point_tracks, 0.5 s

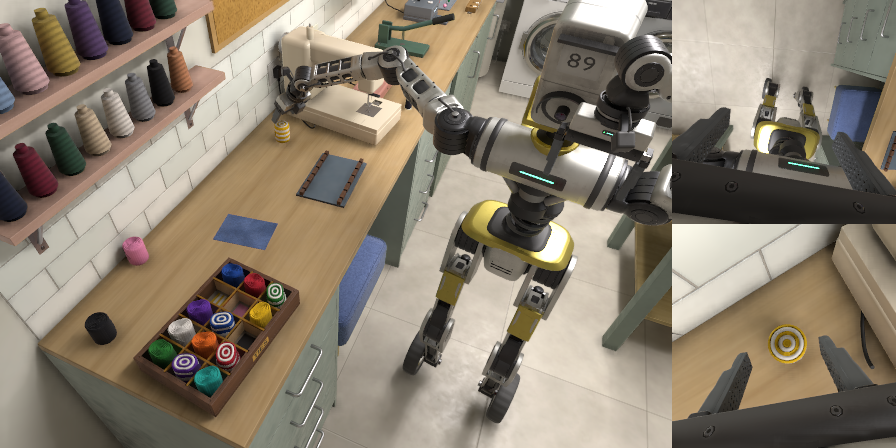R -178 -375 1609, -39 33 86, 69 -51 51, 73. L 426 -77 802, -1 70 71, -84 -39 37, 110. Base. Camera 993, 1 -70 -71
0: (294.2, 94.1, 1.506)
1: (272.8, 119.1, 1.585)
2: (293.0, 108.6, 1.633)
10: (614.6, 117.5, 0.716)
11: (545.7, 164.9, 0.826)
12: (624.8, 191.9, 0.778)
base: (0.000, 0.000, 0.000)

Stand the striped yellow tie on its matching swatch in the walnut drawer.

0: (293.8, 96.6, 1.514)
1: (272.4, 121.1, 1.594)
2: (292.6, 110.5, 1.641)
10: (614.8, 117.6, 0.716)
11: (545.9, 165.1, 0.826)
12: (624.9, 192.1, 0.777)
